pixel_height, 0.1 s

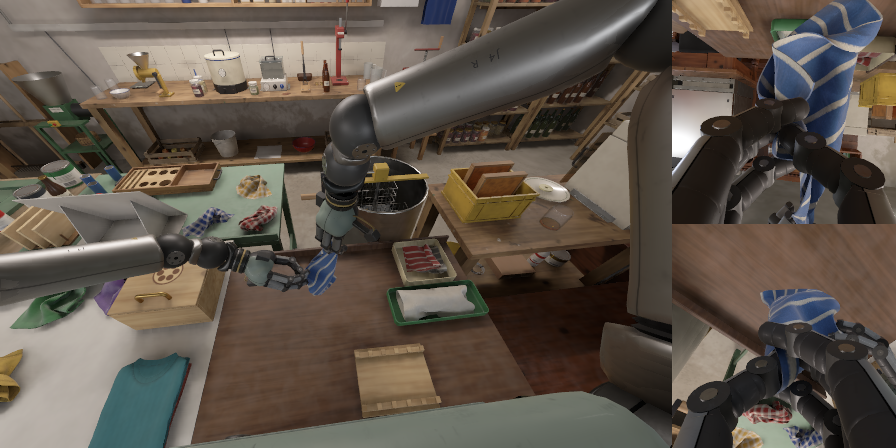R -2 425 336, -8 99 7, -62 1 -79, 0, tips 0 -2 143, 23 -8 142, 0 12 150, -23 -7 143. L -92 541 313, 90 44 -3, 3 1 100, 0, tips 0 5 144, 23 7 143, 0 -11 149, -23 5 143. Base. Camera 779, 0 73 69, 100 0 0

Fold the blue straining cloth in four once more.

R334243353500495500500t500513493i500500500m500481492r500500500 L299276240501500502500t500486493i500500500m500517493r500500500 B500500500
